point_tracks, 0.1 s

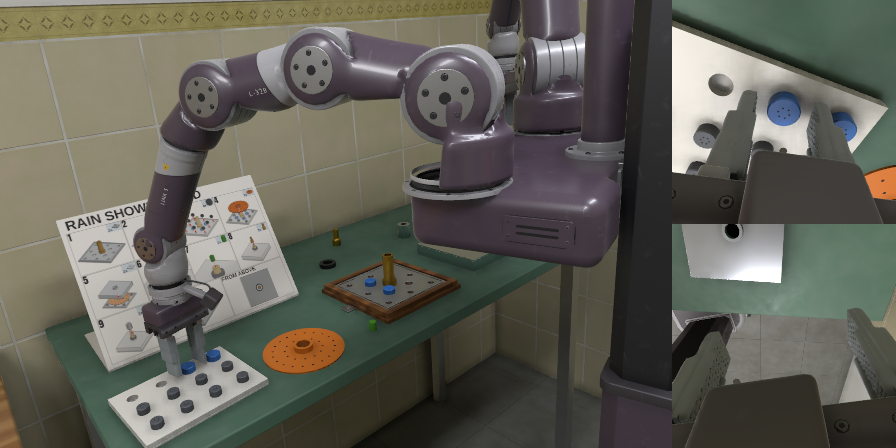R 403 -244 1262, 9 95 31, 61 -30 74, 94. L -260 239 908, 10 95 31, 60 -30 74, 42. Base. Camera 510, -10 -95 -31
0: (501.9, 70.8, 1.225)
1: (492.5, 125.9, 1.220)
2: (510.1, 118.6, 1.304)
10: (171.9, 297.7, 0.872)
11: (199.6, 351.2, 0.931)
12: (170.8, 368.9, 0.885)
base: (0.000, 0.000, 0.000)

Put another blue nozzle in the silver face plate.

0: (501.9, 70.8, 1.225)
1: (492.6, 125.9, 1.220)
2: (510.1, 118.6, 1.304)
10: (172.4, 299.0, 0.874)
11: (200.0, 352.3, 0.933)
12: (171.3, 370.0, 0.887)
